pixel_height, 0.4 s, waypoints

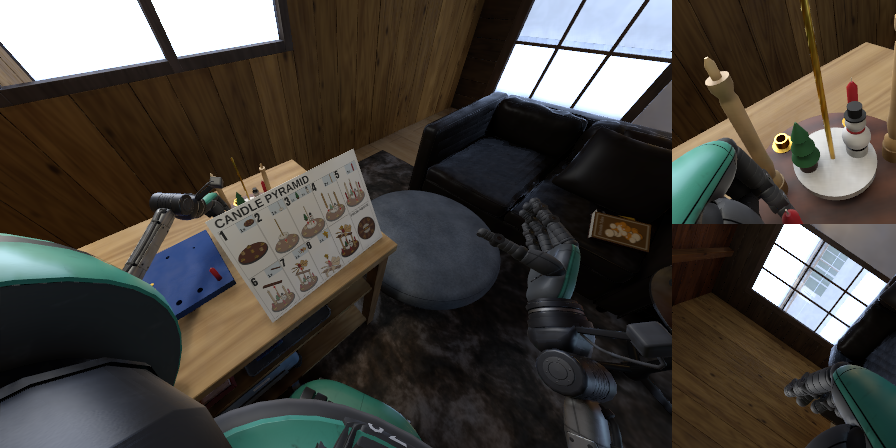R 289 289 262, -46 -16 87, 89 -10 45, 96, tips 15 -12 123, 21 106 124, 4 106 125, -13 107 122, -28 104 102. L -357 510 506, 31 94 16, 44 1 -90, 2, tips 15 -33 124, 16 -57 126, 6 -45 63, -10 -42 56, -22 -42 51. Base. Head 22 43. Camera 594, -3 74 67, 100 3 0

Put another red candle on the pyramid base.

L231217076500500500498t502488496i502512495m500500500r500500500l500500500
